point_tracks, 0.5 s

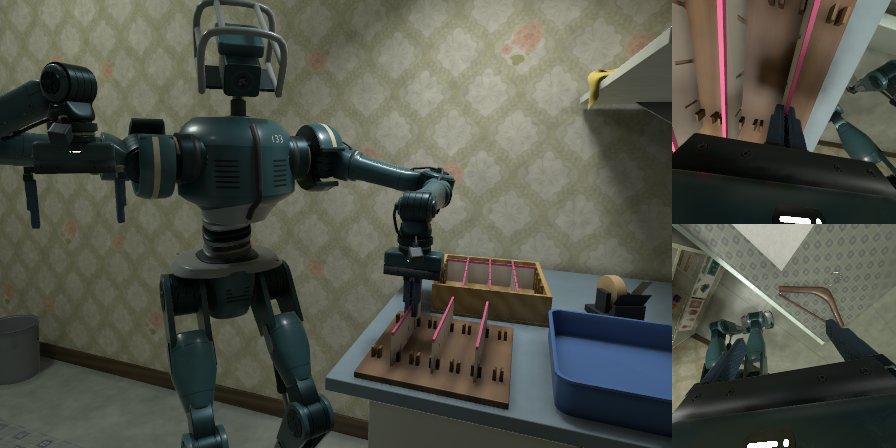R -416 -10 758, -2 98 18, -86 8 -51, 110. L 152 173 941, -2 98 18, -93 -9 36, 3. Base. Camera 1180, 2 -98 -18
0: (72.9, 141.7, 0.737)
1: (122.5, 214.1, 0.791)
2: (31.3, 219.6, 0.725)
10: (413.5, 250.8, 0.919)
11: (404.8, 307.8, 0.945)
12: (416.0, 309.6, 0.937)
base: (0.000, 0.000, 0.000)

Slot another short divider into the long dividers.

10: (414.6, 230.7, 0.912)
11: (406.4, 288.8, 0.937)
12: (416.2, 290.2, 0.930)
